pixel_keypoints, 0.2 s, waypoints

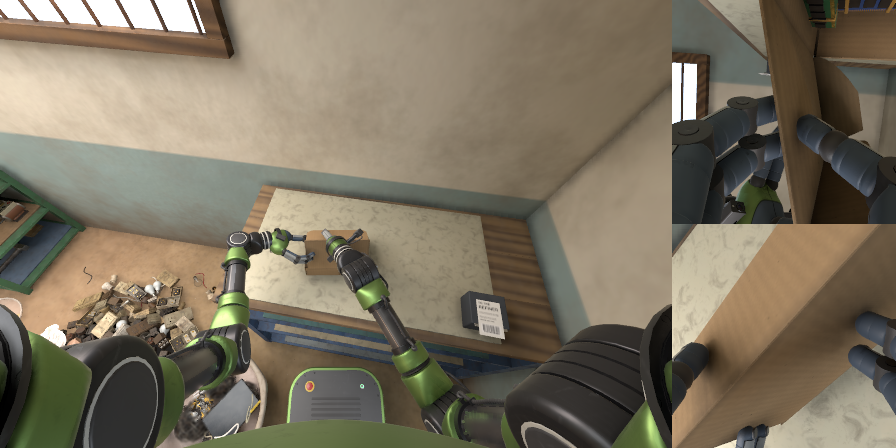R 10 70 872, 0 -3 100, 71 70 2, 91, tips 0 -57 145, 12 52 146, -12 49 147. L -87 107 894, 90 41 14, 28 -80 53, 1, tips 0 16 143, 12 -6 146, -12 1 143. Base. Head 0 56. Camera 1820, 0 -56 -83

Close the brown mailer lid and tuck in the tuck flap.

R503537514491515512512544512t500506501i500497500m500500500 L442526502475544500474549506t500479490i500522487m500510494 B500501500 E501500
